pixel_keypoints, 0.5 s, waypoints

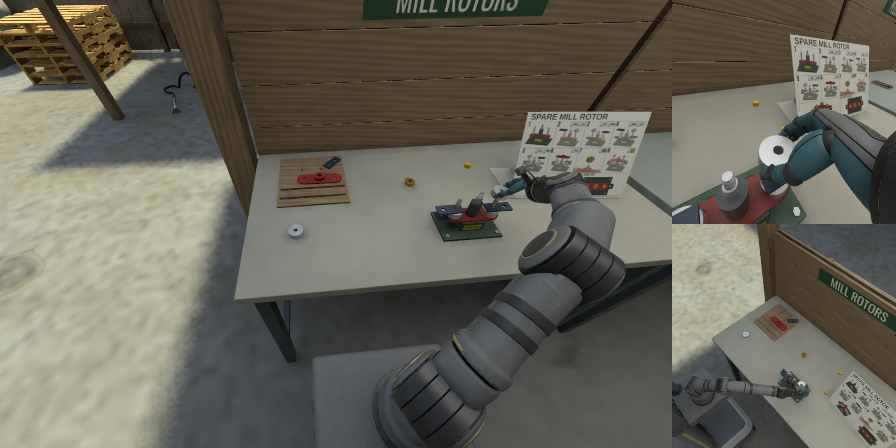R 505 -99 781, -40 21 89, 74 -50 45, 43, tips 13 12 105, 18 67 105, 4 67 106. Base. Head -6 49. Camera 670, 0 -66 -75

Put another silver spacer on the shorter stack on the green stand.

R708429501660456506667445497t502536488i499477495m500487497 B500500500 E499500
